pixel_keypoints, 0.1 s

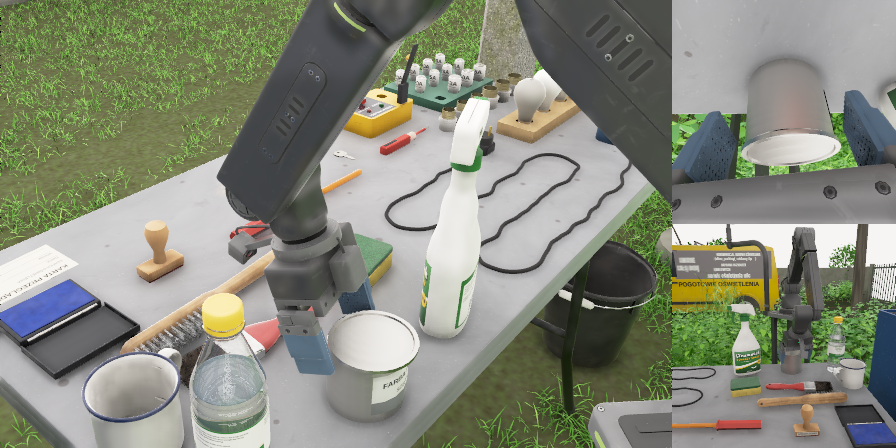R 1 112 718, 27 88 38, 42 -47 78, 94. Camera 544, 3 -85 -52

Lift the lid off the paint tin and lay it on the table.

R484500480475701495522606495
